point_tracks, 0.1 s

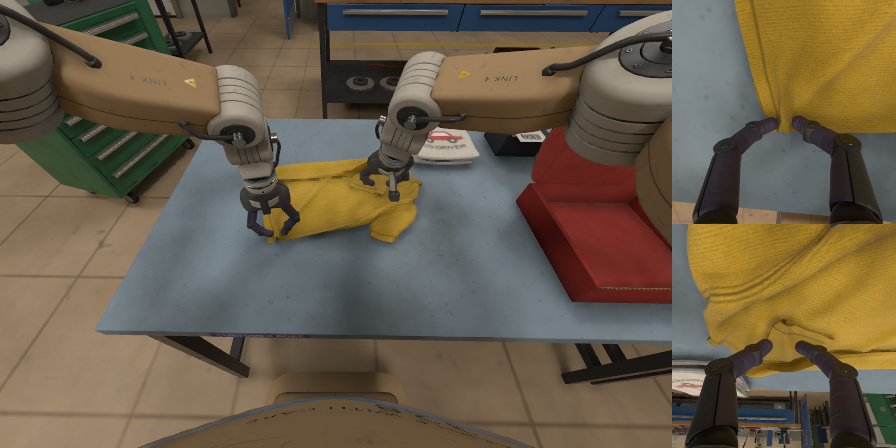R 111 -103 633, 1 20 98, -100 -1 1, 26, tips 0 -22 146, 0 21 147. L -135 17 579, 0 62 79, 98 -15 12, 15, tips 0 17 144, 0 -14 144. Base. Head 0 52. Camera 484, 0 -61 -79
0: (389.8, 160.0, 0.515)
1: (389.1, 181.4, 0.633)
2: (370.6, 181.2, 0.633)
3: (0.000, -0.022, 0.146)
4: (0.000, 0.021, 0.147)
10: (263.9, 193.1, 0.484)
11: (283.1, 229.5, 0.581)
12: (267.5, 231.8, 0.577)
13: (0.000, 0.017, 0.144)
14: (0.000, -0.014, 0.144)
base: (0.000, 0.000, 0.000)
head: (-0.001, 0.907)

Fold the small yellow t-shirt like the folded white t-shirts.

0: (390.7, 156.7, 0.506)
1: (390.1, 181.6, 0.622)
2: (371.0, 181.0, 0.622)
4: (0.000, 0.022, 0.147)
10: (263.6, 193.4, 0.485)
11: (279.6, 230.1, 0.581)
12: (270.5, 231.5, 0.579)
13: (0.000, 0.009, 0.142)
14: (0.000, -0.003, 0.141)
